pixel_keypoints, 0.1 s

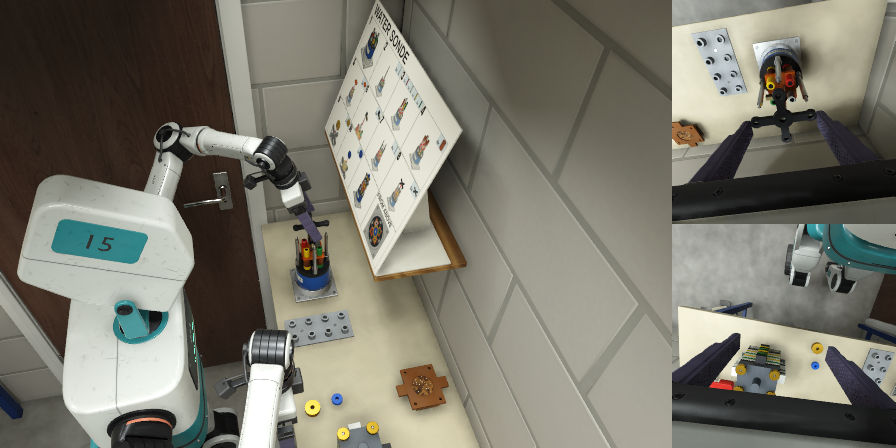R -103 376 1016, -1 69 72, -25 -70 67, 128. L -62 -5 1388, 33 60 73, -21 -70 68, 96. Base. Camera 1254, 1 -70 -72

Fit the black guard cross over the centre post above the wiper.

R441747500 L458453502472476499480518504
